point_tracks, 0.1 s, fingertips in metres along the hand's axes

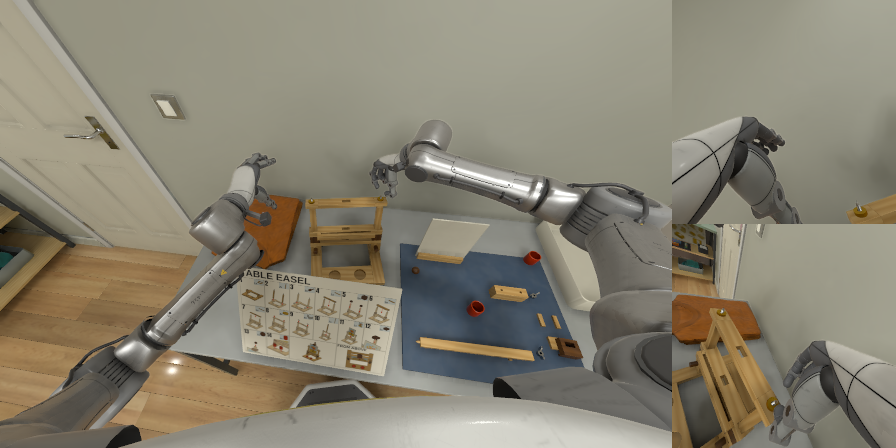R 144 -103 771, -3 72 70, -54 -60 60, 16, tips 16 29 123, 18 74 124, 7 47 78, -11 44 69. L -174 -111 675, 30 -5 95, 14 99 1, 104, tips 9 10 133, 25 -112 135, 6 -113 135, -11 -113 131. Base. Camera 825, 0 -62 -79
0: (387.7, 155.3, 0.687)
1: (384.7, 193.2, 0.760)
2: (377.3, 187.2, 0.782)
3 thumb: (0.016, 0.029, 0.123)
4 index: (0.018, 0.074, 0.124)
5 middle: (0.007, 0.047, 0.078)
6 ring: (-0.011, 0.044, 0.069)
10: (242.7, 176.9, 0.561)
11: (274.6, 204.9, 0.676)
12: (268.3, 160.1, 0.675)
13 thumb: (0.009, 0.010, 0.133)
14 index: (0.025, -0.112, 0.135)
15 middle: (0.006, -0.113, 0.135)
16 ring: (-0.011, -0.113, 0.131)
base: (0.000, 0.000, 0.000)

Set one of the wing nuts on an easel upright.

0: (387.7, 154.0, 0.685)
1: (384.8, 192.2, 0.758)
2: (377.3, 186.2, 0.779)
3 thumb: (0.016, 0.028, 0.123)
5 middle: (0.007, 0.047, 0.079)
6 ring: (-0.011, 0.044, 0.070)
10: (242.8, 176.8, 0.561)
11: (274.6, 204.9, 0.676)
12: (268.3, 160.1, 0.675)
15 middle: (0.007, -0.113, 0.135)
